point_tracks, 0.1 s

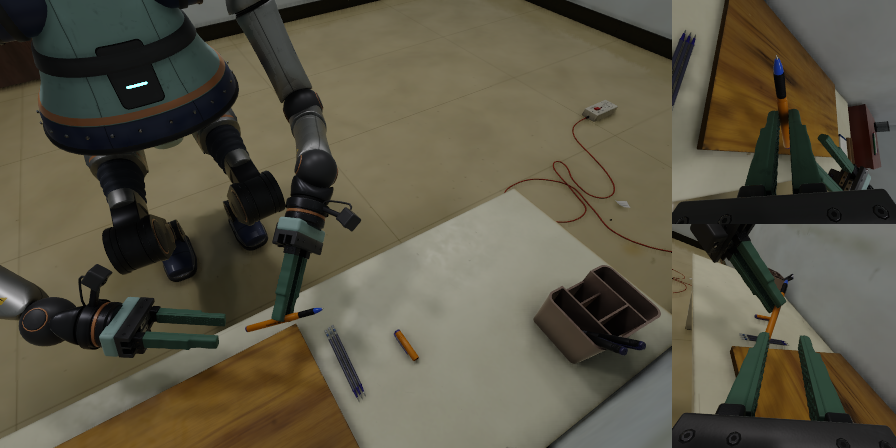R -179 156 525, 100 8 7, 2 49 -87, 32. L -79 133 536, -21 96 -19, -43 -26 -86, 9. Camera 627, -2 -64 -77
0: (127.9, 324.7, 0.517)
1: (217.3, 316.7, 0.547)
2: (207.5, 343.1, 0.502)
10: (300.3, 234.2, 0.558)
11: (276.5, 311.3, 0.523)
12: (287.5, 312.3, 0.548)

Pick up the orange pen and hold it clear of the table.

0: (127.9, 324.6, 0.517)
1: (217.3, 316.6, 0.547)
2: (207.5, 343.0, 0.503)
10: (290.1, 234.2, 0.557)
11: (272.5, 312.6, 0.519)
12: (278.9, 313.3, 0.538)
